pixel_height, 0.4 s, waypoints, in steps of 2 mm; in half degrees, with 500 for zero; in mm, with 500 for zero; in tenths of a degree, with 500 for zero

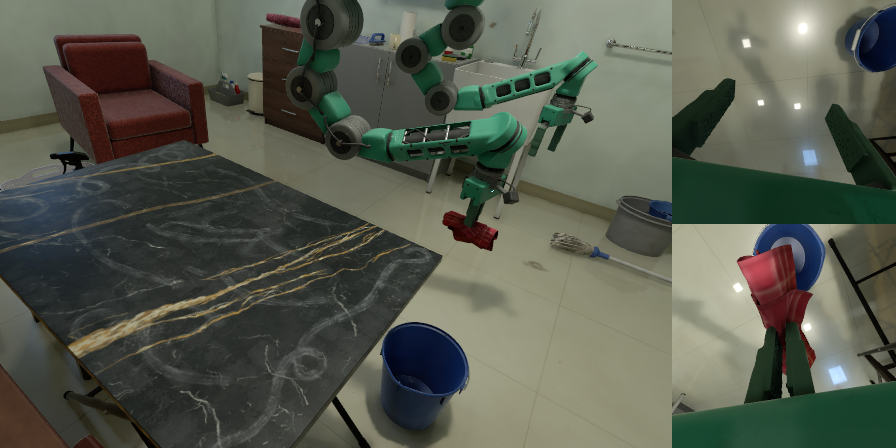R 388 492 784, 0 100 0, -75 0 -66, 7. L 707 394 1126, 0 100 0, -84 0 -55, 104. Base. Camera 1244, 5 55 83, 100 -9 0

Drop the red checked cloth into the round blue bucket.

R450276293499485499497 L542148425 B500500500
